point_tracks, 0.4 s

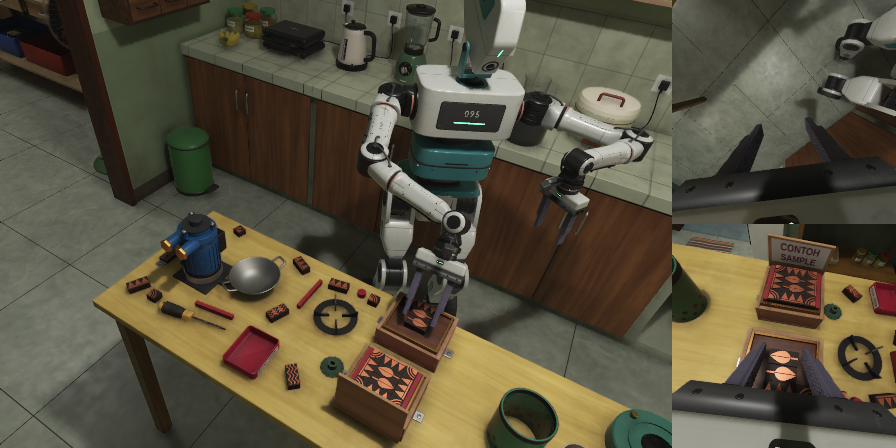R 219 238 1204, -34 93 12, -87 -36 33, 65. L 663 23 1441, -1 75 67, -44 -60 67, 78. Base. Camera 1056, 7 -76 -65
0: (435.9, 272.2, 1.189)
1: (434.6, 321.7, 1.190)
2: (404.0, 307.7, 1.218)
10: (560.8, 200.2, 1.361)
11: (536.6, 220.8, 1.474)
12: (559.9, 240.1, 1.408)
base: (0.000, 0.000, 0.000)

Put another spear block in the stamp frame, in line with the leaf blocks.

0: (437.2, 271.9, 1.182)
1: (436.3, 320.6, 1.182)
2: (412.2, 312.7, 1.196)
10: (560.9, 208.8, 1.328)
11: (529.7, 232.4, 1.426)
12: (558.3, 250.4, 1.370)
